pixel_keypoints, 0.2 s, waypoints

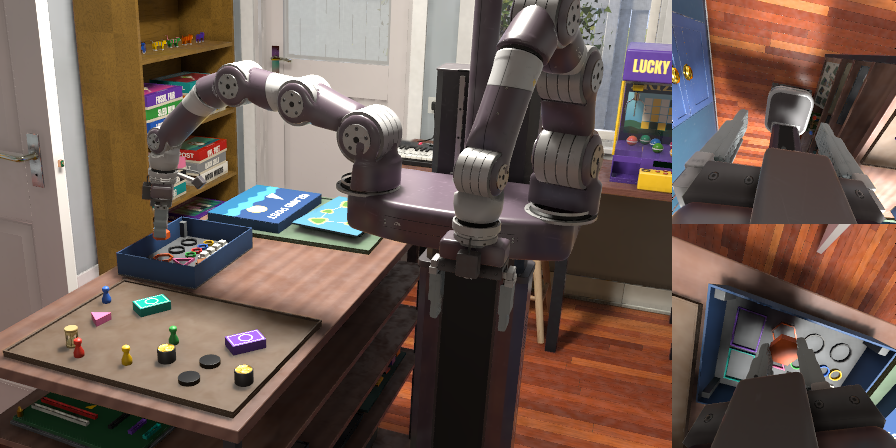R -426 13 1864, -12 94 33, -14 -34 93, 35. L 203 137 1169, -1 94 34, -92 -15 36, 94. Base. Camera 738, 2 -94 -34

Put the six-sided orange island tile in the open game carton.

R327441502324516504326506499 L637523500 B500500500
